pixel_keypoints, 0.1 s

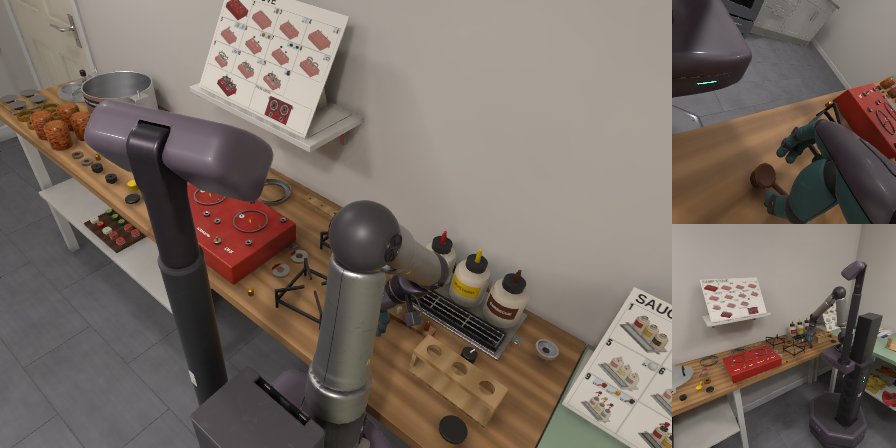R 68 248 1074, -5 76 65, -99 -12 7, 44, tips 15 18 124, 23 76 125, 6 76 125, -10 40 66, -22 39 60. Base. Camera 942, 5 -76 -65

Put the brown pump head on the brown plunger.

R533608504542658508513659499t500500500i500499499m500501500r499500500l500501500 B500500500
